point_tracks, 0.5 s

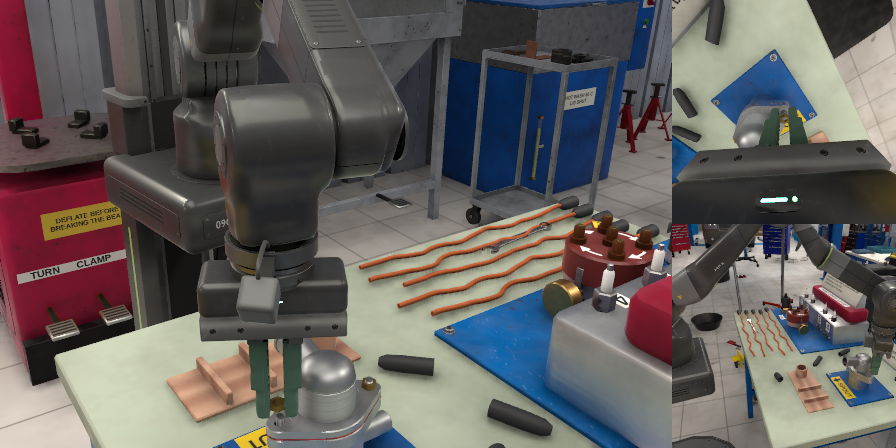R -49 146 571, -1 92 40, -100 3 -7, 12. Camera 465, 1 -92 -39
0: (271.9, 269.8, 0.523)
1: (295.2, 397.3, 0.572)
2: (257.2, 399.0, 0.569)

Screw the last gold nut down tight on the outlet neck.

0: (274.6, 269.2, 0.526)
1: (295.7, 396.7, 0.574)
2: (261.4, 398.2, 0.572)
